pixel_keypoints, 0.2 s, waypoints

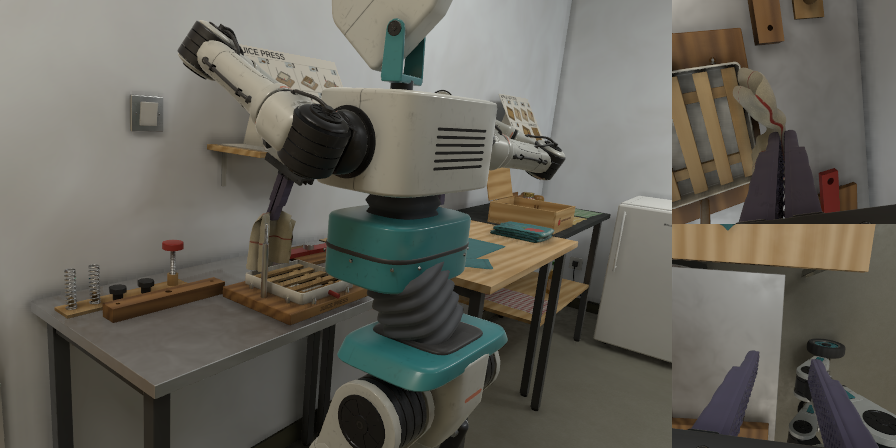R 261 -70 1422, -7 98 21, 72 19 -67, 50. L -156 -25 1282, -35 84 42, -69 -54 49, 3. Base. Camera 450, 7 -97 -21

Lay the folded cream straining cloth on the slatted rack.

R598396500 L460432495440491497448500494 B500500500
